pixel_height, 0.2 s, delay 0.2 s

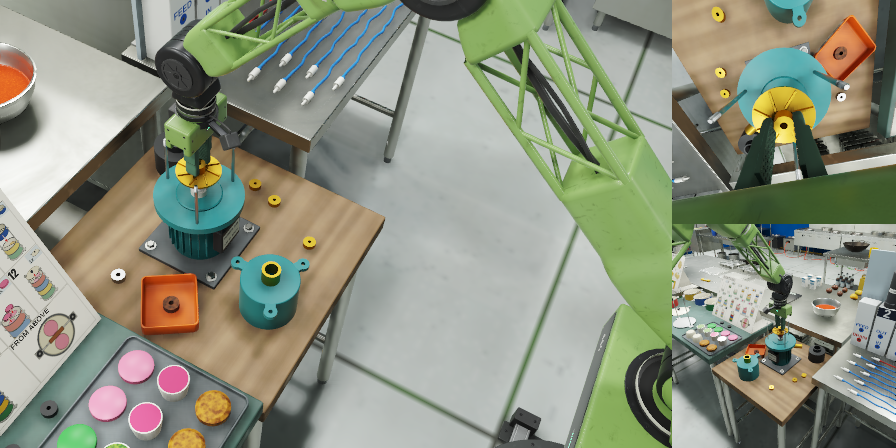R -119 978 871, 0 100 0, -46 0 -89, 23. Base. Camera 1190, 10 78 62, 99 -12 0

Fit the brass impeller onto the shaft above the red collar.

R198167210500500500477 B500500500
